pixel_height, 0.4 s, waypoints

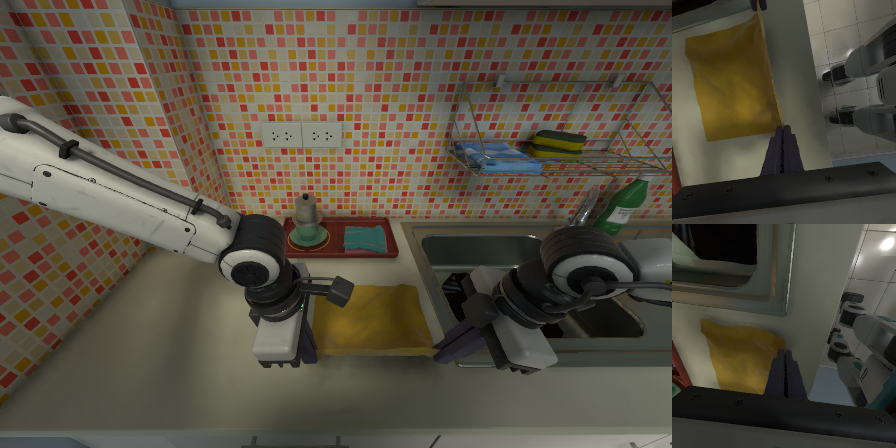R 185 423 218, -30 95 11, -5 10 -99, 2. L -46 422 218, 16 98 9, -4 9 -99, 2. Base. Head 0 34. Camera 493, 0 57 82, 100 0 0

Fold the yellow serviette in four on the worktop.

R441354068500500500501 L309355068500500500501 B500500500 E500500
